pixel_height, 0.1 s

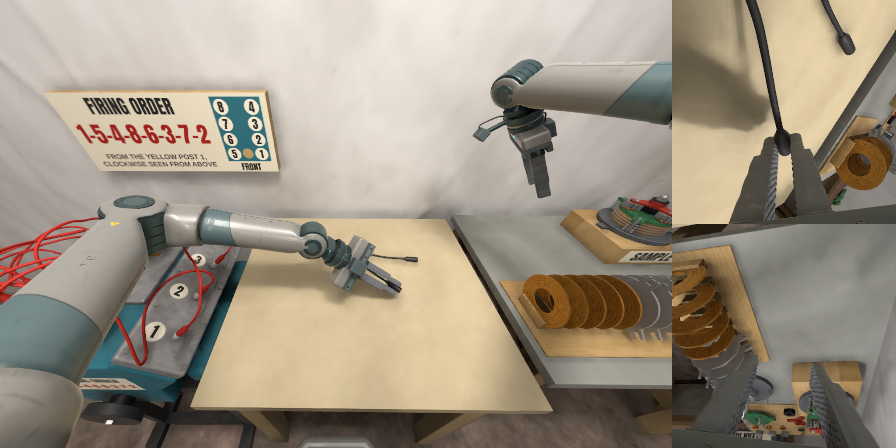R 513 302 505, 54 83 -16, 29 0 96, 56. L 152 523 359, 81 59 -9, 52 -62 59, 14. Base. Head 0 40. Camera 572, 0 65 76, 100 0 0

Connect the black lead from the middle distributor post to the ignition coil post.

R506191250497500491500 L388290052510508486486 B500500500 E500500
